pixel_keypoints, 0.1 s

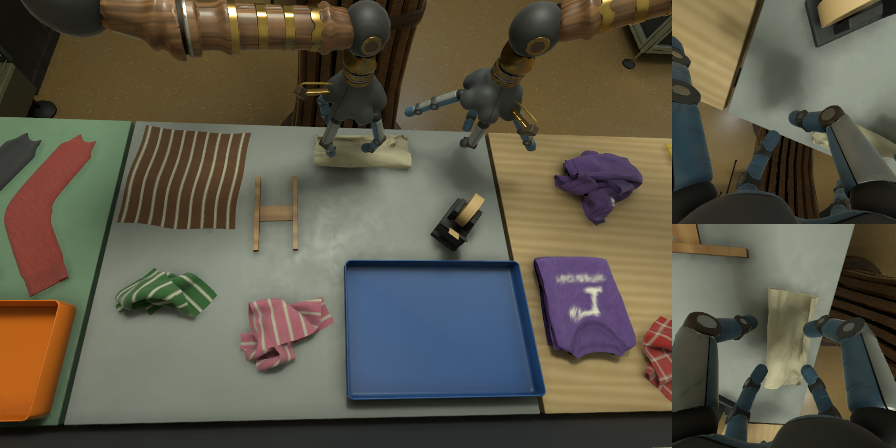R 29 -214 849, -7 37 93, 62 -71 33, 96, tips 0 -63 179, 50 0 179, 0 53 179, -51 0 179. L 312 -216 853, -7 37 93, -28 88 -38, 26, tips 0 23 179, 146 0 157, 0 -23 179, -146 0 158. Base. Camera 800, 7 -37 -93

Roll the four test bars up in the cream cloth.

R520314502502385506527349498t500513500i495500500m500491500r505500500 L652312499626374501630355497t500500500i500500500m500499500r499500500 B500500500
